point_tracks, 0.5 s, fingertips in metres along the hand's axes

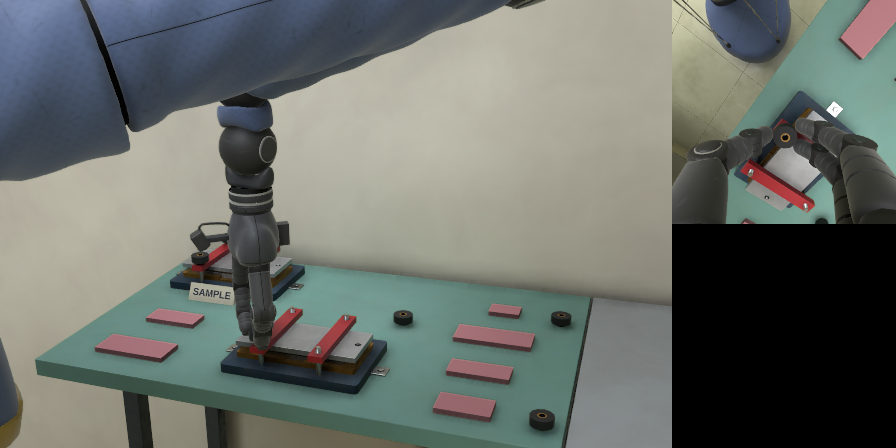R -111 147 1170, 2 95 31, -24 -29 93, 27, tips 0 -26 176, 15 24 177, -15 24 177. Base. Camera 1376, -2 -95 -31
0: (253.0, 247.0, 1.133)
1: (260.1, 332.8, 1.148)
2: (255.2, 319.4, 1.192)
3 thumb: (0.000, -0.026, 0.176)
4 index: (0.015, 0.024, 0.177)
5 middle: (-0.015, 0.024, 0.177)
base: (0.000, 0.000, 0.000)

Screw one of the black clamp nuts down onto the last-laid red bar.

0: (255.0, 246.7, 1.134)
1: (275.4, 327.9, 1.163)
2: (244.0, 323.4, 1.179)
3 thumb: (0.000, -0.027, 0.176)
4 index: (0.015, 0.025, 0.177)
5 middle: (-0.015, 0.025, 0.177)
